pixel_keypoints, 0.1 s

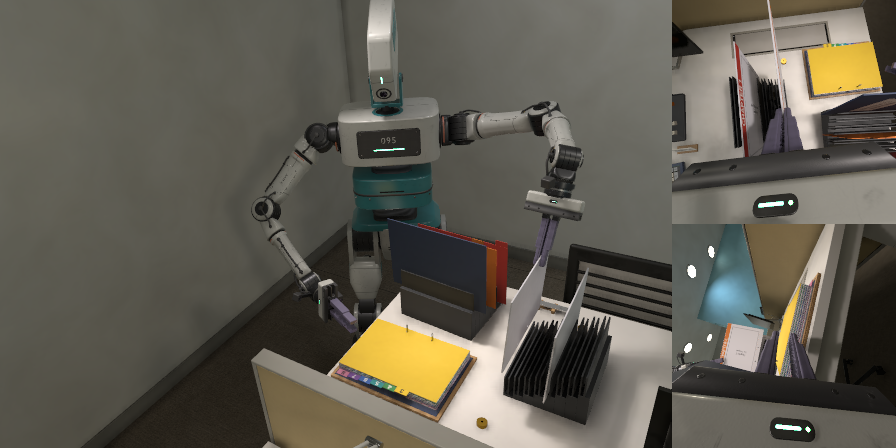R 47 299 1665, 51 39 -76, 0 89 46, 20. L 508 92 1393, -19 97 15, -83 -24 50, 3. Base. Camera 1891, -11 -86 -50

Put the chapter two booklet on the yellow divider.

R490626516512643517511664517 L708467483693538479699539481 B500500500
